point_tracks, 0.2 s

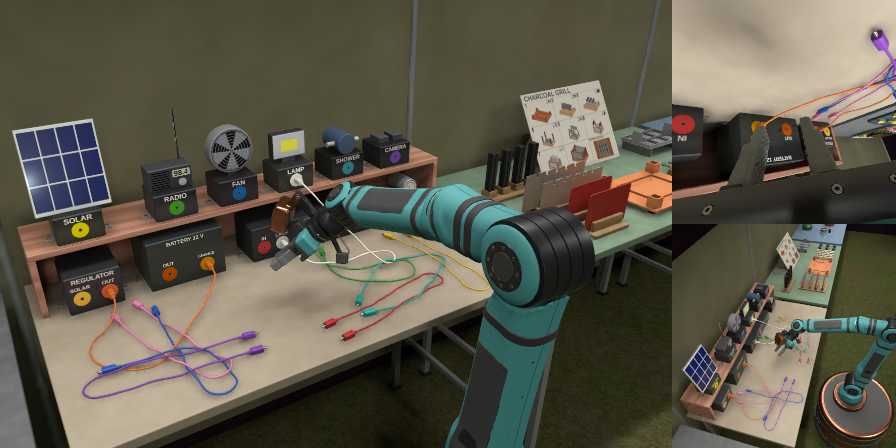R -132 84 1407, -72 56 42, -17 44 -88, 34. Base. Camera 819, -1 -89 -45
0: (314.5, 230.7, 1.357)
1: (280.9, 253.6, 1.431)
2: (274.9, 265.2, 1.383)
base: (0.000, 0.000, 0.000)

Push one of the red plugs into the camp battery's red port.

0: (331.9, 229.4, 1.360)
1: (294.3, 256.5, 1.418)
2: (293.9, 268.5, 1.369)
